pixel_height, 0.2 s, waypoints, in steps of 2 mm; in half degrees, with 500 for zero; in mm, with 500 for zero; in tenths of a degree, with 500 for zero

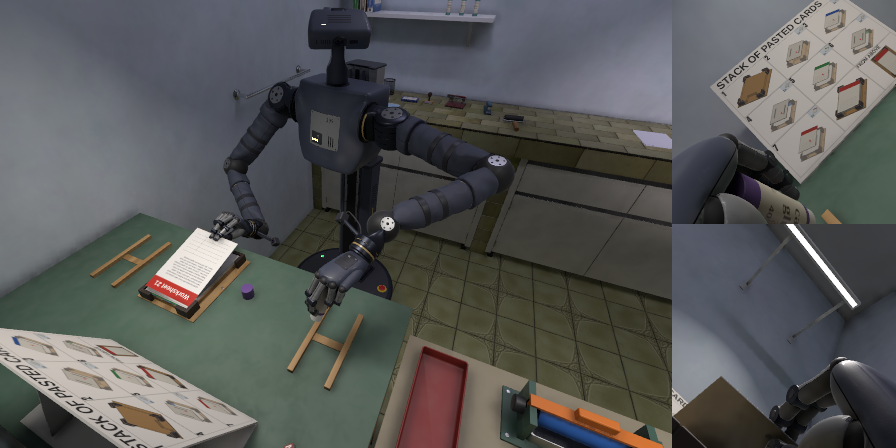R -351 607 716, -52 -4 -85, 13 -99 -4, 0, tips 15 42 123, 25 53 125, 6 53 125, -10 43 56, -22 42 51. L -31 563 439, -31 90 -31, 64 44 63, 23, tips 15 -28 124, 24 -65 125, 6 -67 125, -10 -43 56, -22 -41 51. Base. Camera 1506, 0 61 79, 100 -1 0

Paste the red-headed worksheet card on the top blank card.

R216240443496502494500t503516493i497491496m499490494r500499500l501499500 L319305471500500500485t501487497i499506498m500506498r500500500l501501501 B500500500
